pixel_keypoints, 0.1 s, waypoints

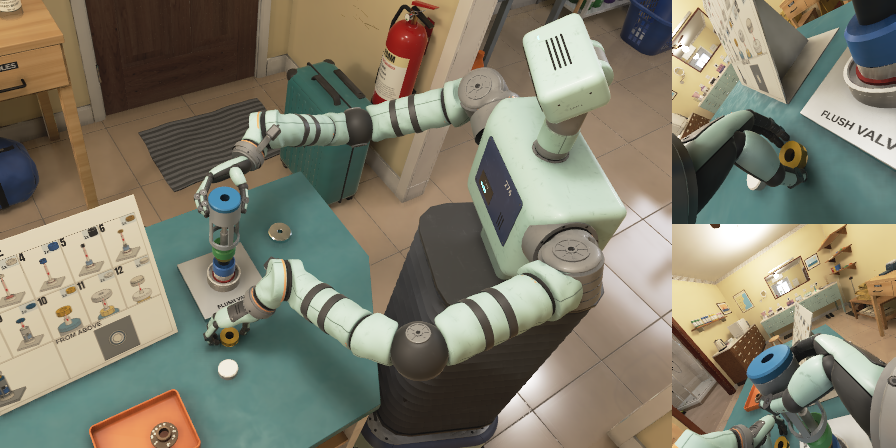R -204 -28 1116, 15 91 -38, -97 5 -25, 52, tips 13 8 104, 18 72 105, 3 73 105. L -214 220 1206, -15 63 76, 93 -16 32, 43, tips 13 -11 105, 18 -67 106, 3 -67 105. Base. Camera 1105, 15 -63 -76

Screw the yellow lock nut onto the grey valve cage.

R383409521404490519373493523t501517498i500490499m500493499 L395616502405659500381667504t500489499i500508499m500506499 B500500500
